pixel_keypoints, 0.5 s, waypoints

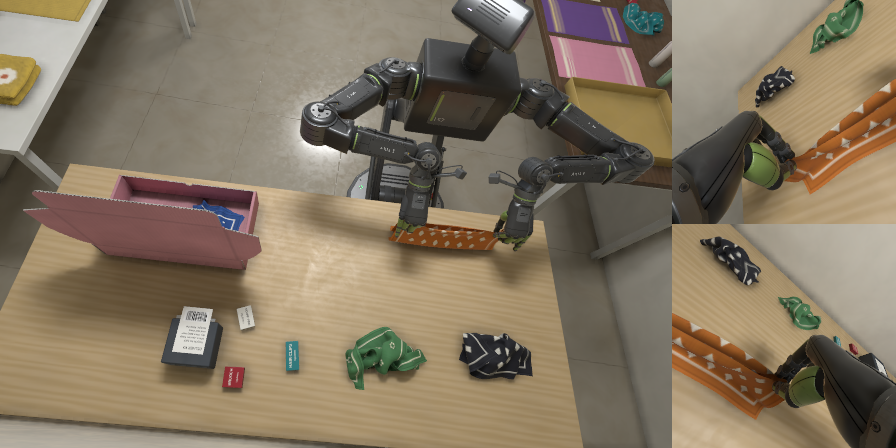R 221 4 1091, -11 43 90, -9 90 -44, 0, tips 16 35 124, 21 48 125, 5 46 125, -12 47 122, -28 88 109. L 486 36 1108, -9 42 90, 9 -90 42, 0, tips 16 -30 123, 21 -44 123, 6 -43 123, -12 -47 122, -28 -88 110. Base. Camera 1082, 10 -42 -90

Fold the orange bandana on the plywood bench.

R582497522569518519569527519t502531485i498482491m500491495r500500500l500501500 L675516522654534519655543519t502475490i498513493m499505497r500500500l500499500 B500500500
